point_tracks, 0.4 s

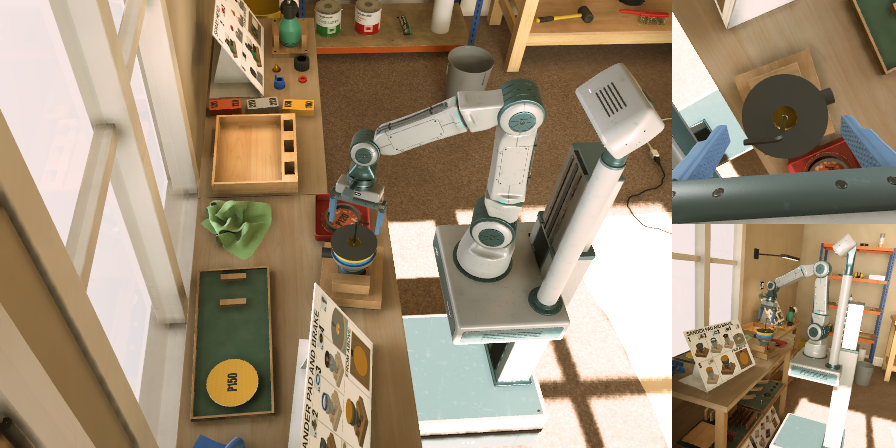R 48 -4 1675, -9 78 62, -94 -27 19, 110. Base. Camera 1530, 2 -64 -77
0: (359.6, 182.9, 1.600)
1: (378.7, 228.4, 1.662)
2: (329.9, 214.7, 1.688)
base: (0.000, 0.000, 0.000)

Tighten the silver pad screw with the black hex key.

0: (356.7, 189.2, 1.583)
1: (378.7, 228.2, 1.663)
2: (330.0, 214.3, 1.688)
